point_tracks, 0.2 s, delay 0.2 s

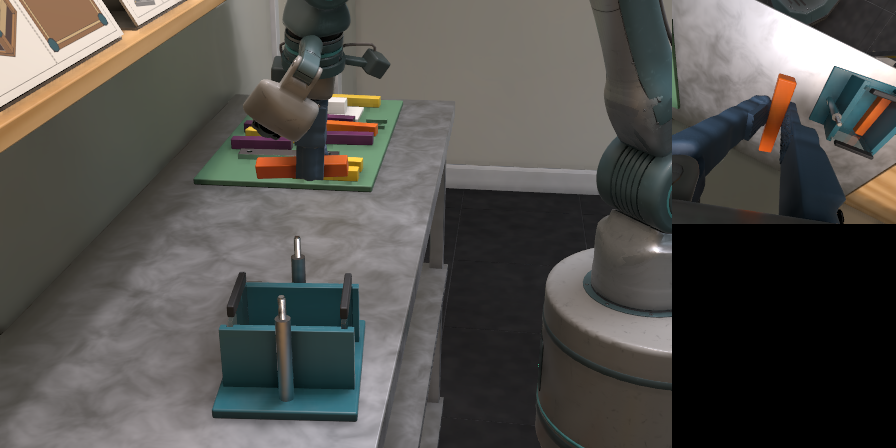R -30 -67 1109, -4 81 59, -7 59 -81, 18. Base. Camera 574, -2 -91 -41
0: (311.9, 75.1, 1.038)
1: (310.8, 157.7, 1.124)
2: (307.9, 174.9, 1.093)
base: (0.000, 0.000, 0.000)

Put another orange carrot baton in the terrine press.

0: (299.8, 122.2, 0.939)
1: (301.8, 208.8, 1.024)
2: (299.5, 225.7, 1.001)
